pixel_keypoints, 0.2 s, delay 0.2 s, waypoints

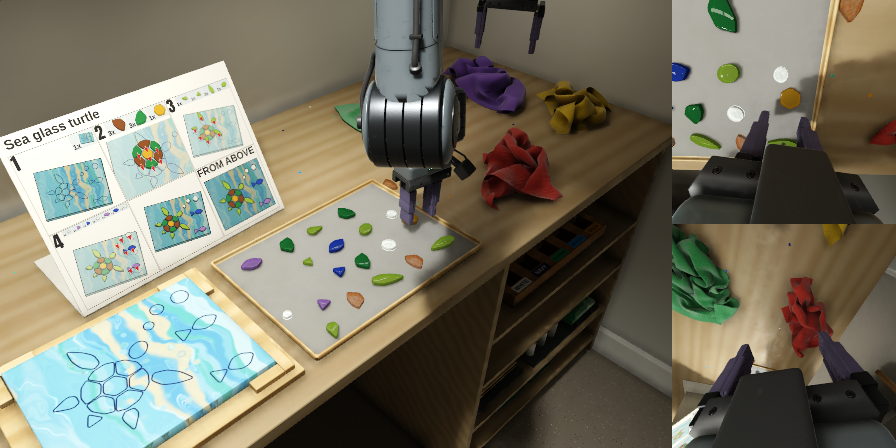R 339 -362 1221, 1 79 61, 95 18 -24, 94. L 152 -23 1124, 0 80 61, 84 -33 43, 42. Base. Camera 708, -1 -80 -61

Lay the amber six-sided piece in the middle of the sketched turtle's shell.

R677141500 L580389513586462515563481510 B500500500
